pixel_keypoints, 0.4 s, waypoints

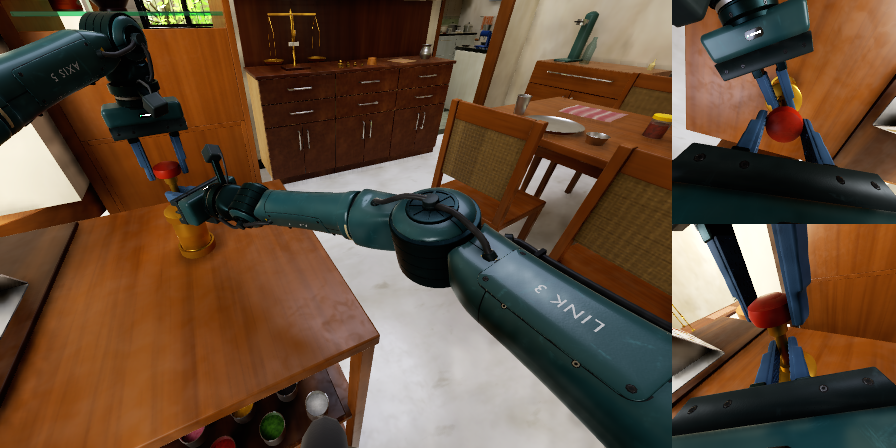R -321 -60 562, -87 -14 47, 46 -54 70, 13. L -322 -104 530, -1 79 61, -85 32 -43, 46. Base. Camera 440, 0 -79 -61

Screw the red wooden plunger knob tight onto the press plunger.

R380463498336458507346450491 L306319501312419525352418475 B500500500
